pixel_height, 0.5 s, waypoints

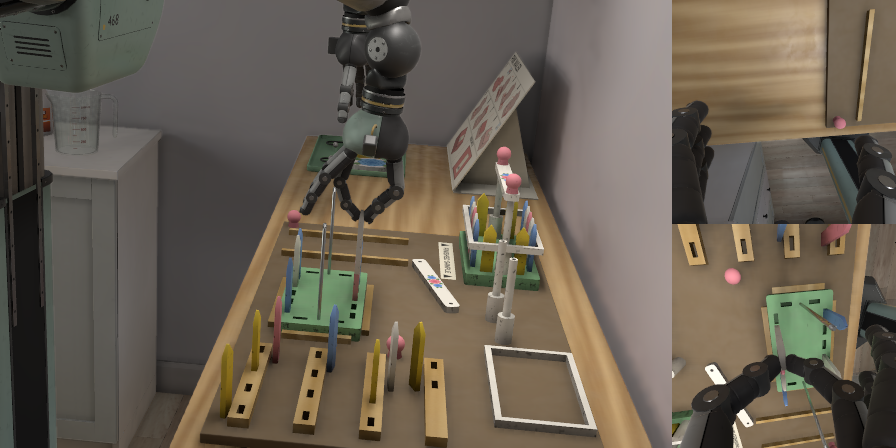R 66 433 1347, -10 99 0, -99 -10 8, 0, tips 0 -11 144, 23 78 145, 0 7 146, -23 78 145. L 57 403 1909, 0 100 0, -24 0 -97, 126, tips 0 76 145, 23 -74 147, 0 -74 147, -23 -74 147. Base. Camera 631, 2 32 95, 100 -7 0

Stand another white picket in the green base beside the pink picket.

R357244134501499499499t500513494i500500500m500480489r500500500 L351106228500500501500 B499500500
